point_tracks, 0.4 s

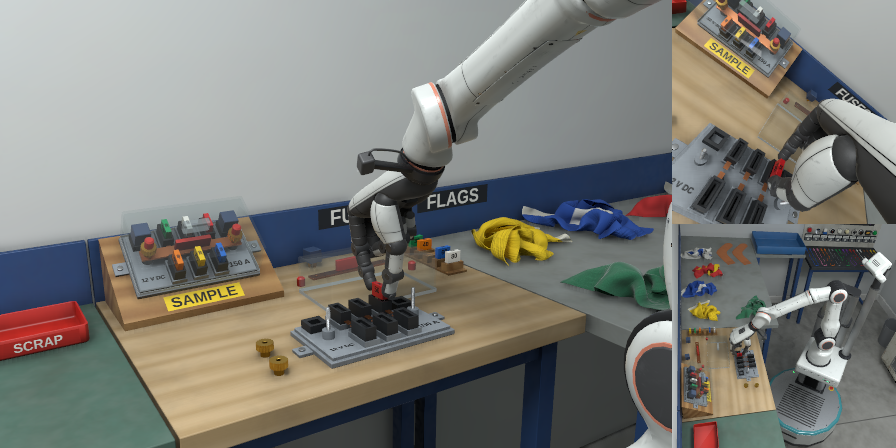R 67 88 1017, 4 97 22, -49 -17 86, 14, tips 21 42 176, 22 91 178, 9 64 89, -14 61 80, -31 60 72. Base. Camera 415, -2 -97 -26
0: (376.3, 203.7, 0.991)
1: (384.6, 283.3, 1.002)
2: (372.6, 277.9, 1.031)
3: (0.021, 0.042, 0.176)
4: (0.022, 0.091, 0.178)
5: (0.009, 0.064, 0.089)
6: (-0.014, 0.061, 0.080)
7: (-0.031, 0.060, 0.072)
base: (0.000, 0.000, 0.000)

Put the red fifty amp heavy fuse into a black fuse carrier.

0: (382.4, 174.7, 0.997)
1: (390.3, 254.9, 1.005)
2: (378.0, 248.7, 1.043)
3: (0.022, 0.036, 0.176)
4: (0.022, 0.097, 0.178)
5: (0.009, 0.062, 0.095)
6: (-0.014, 0.058, 0.085)
7: (-0.031, 0.058, 0.077)
